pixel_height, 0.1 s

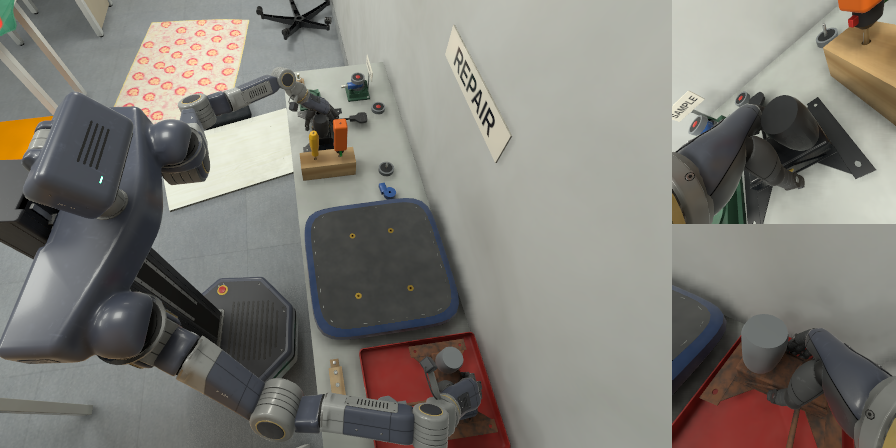R 258 957 96, -5 94 34, 99 0 15, 60, tips 15 9 125, 20 83 125, 3 83 125, -13 84 121, -28 83 109. L -77 1005 988, 0 100 -7, -100 0 -8, 88, tips 15 5 124, 21 -99 125, 4 -98 125, -13 -99 122, -28 -99 105. Base. Camera 1039, -2 87 49, 100 2 0

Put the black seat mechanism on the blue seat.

R447380071500499500485t503543489i500477496m501487498r501494499l500498500 L320126034500500500488t500493500i500505500m500505500r500505500l500502501
